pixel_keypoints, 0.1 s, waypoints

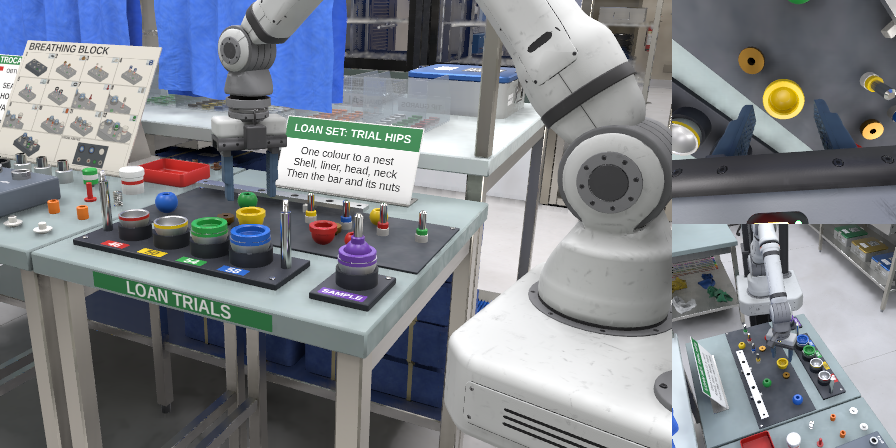R -139 -54 1059, -2 95 32, 92 -11 37, 59. Camera 359, 2 -95 -32

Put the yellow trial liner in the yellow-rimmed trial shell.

R412353503391464503437458503
